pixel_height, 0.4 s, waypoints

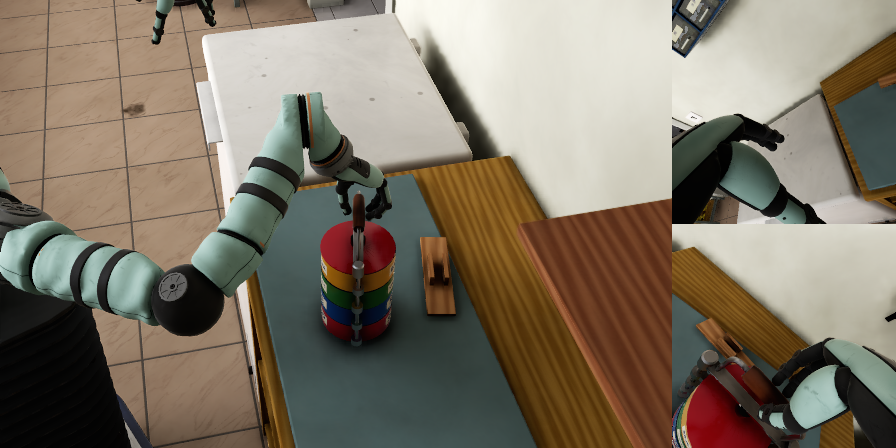R 36 875 939, -9 100 2, 99 9 5, 20, tips 15 23 105, 19 56 104, 2 55 103. L -246 715 1197, 0 100 0, -81 0 -59, 81, tips 13 10 103, 18 -89 104, 3 -90 105. Base. Camera 1141, 0 69 72, 100 0 0

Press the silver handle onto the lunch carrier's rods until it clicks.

R337186315500500500535t499483500i499519502m501518502 L183028427 B500500500
